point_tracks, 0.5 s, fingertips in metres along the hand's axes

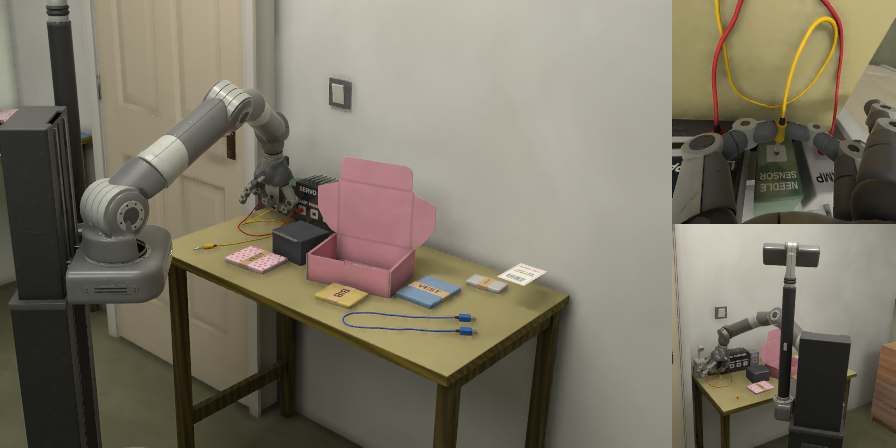R -184 -51 2693, 0 80 59, -81 -35 47, 7, tips 0 -20 157, 30 107 170, 0 11 160, -30 106 170. Camera 987, 2 -93 -37
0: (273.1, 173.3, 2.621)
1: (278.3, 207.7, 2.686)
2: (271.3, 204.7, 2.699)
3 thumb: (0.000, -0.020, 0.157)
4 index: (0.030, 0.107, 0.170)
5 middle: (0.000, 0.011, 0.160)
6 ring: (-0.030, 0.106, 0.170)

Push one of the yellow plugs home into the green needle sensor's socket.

0: (277.6, 171.9, 2.635)
1: (281.7, 205.8, 2.701)
2: (276.6, 203.6, 2.711)
3 thumb: (0.000, -0.014, 0.155)
4 index: (0.030, 0.095, 0.176)
5 middle: (0.000, 0.001, 0.155)
6 ring: (-0.030, 0.095, 0.176)
